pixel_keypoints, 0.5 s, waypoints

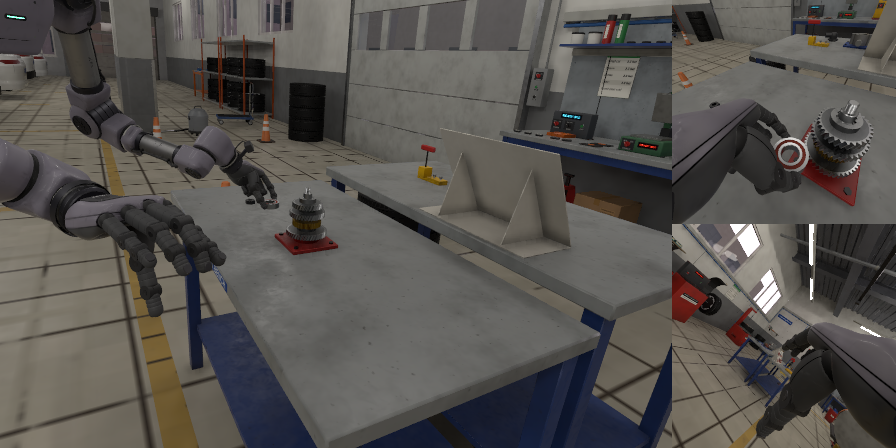R -165 63 455, 54 83 -12, 67 -51 -54, 96, tips 15 -12 123, 26 105 124, 5 106 125, -16 106 122, -40 102 103. L -190 -63 1212, 45 88 14, -20 25 -95, 29, tips 14 -14 124, 23 -73 126, 5 -44 63, -12 -42 56, -27 -39 52. Base. Camera 484, 7 -94 -34

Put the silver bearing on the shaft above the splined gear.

R291447499319620501372550500 L437366478455427483459424473t503482497i499518496m500500500r500499499l500499499 B500500500
